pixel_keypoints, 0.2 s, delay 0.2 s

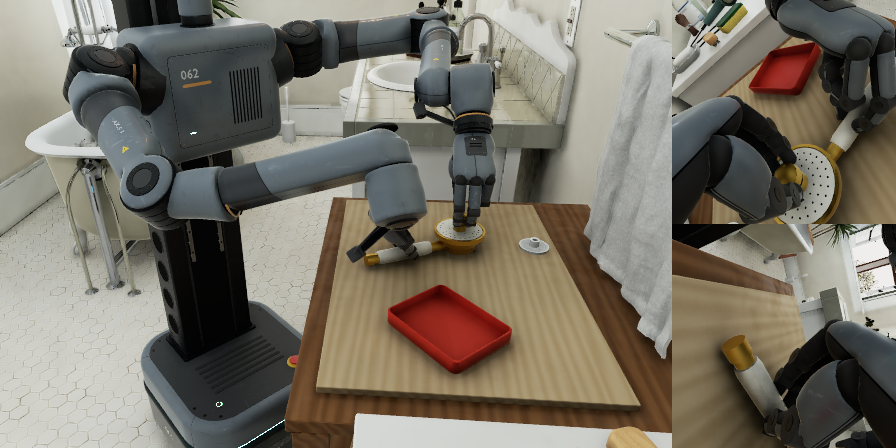R 117 36 898, 47 60 65, -38 -53 76, 14, tips 16 25 123, 24 56 125, 6 54 125, -14 43 56. L 214 -17 907, 1 88 48, 5 -48 88, 16, tips 17 -31 123, 25 -65 124, 6 -63 124, -13 -41 57. Camera 490, -1 -88 -47

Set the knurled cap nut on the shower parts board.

R538465500570536506564525495t511556468i497464476m500471477r500500500 L630384499618480489627486508t502483494i499510497m500510496r500500500
